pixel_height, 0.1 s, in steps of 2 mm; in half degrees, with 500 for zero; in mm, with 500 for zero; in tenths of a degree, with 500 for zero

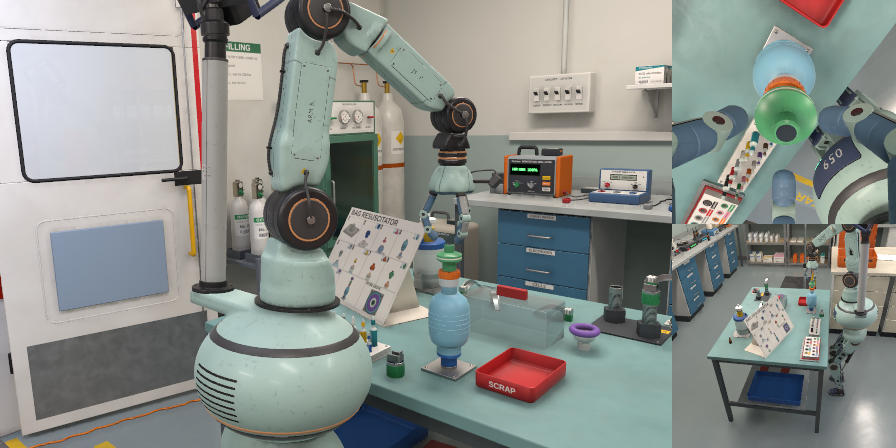R 239 253 1236, -2 100 -1, -68 -2 -73, 54, tips 0 -36 147, 30 17 146, -30 17 146. Base. Camera 1342, -1 18 98, 100 3 0

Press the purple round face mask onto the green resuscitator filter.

R466226551500497500532t500485500i514508500m485508500
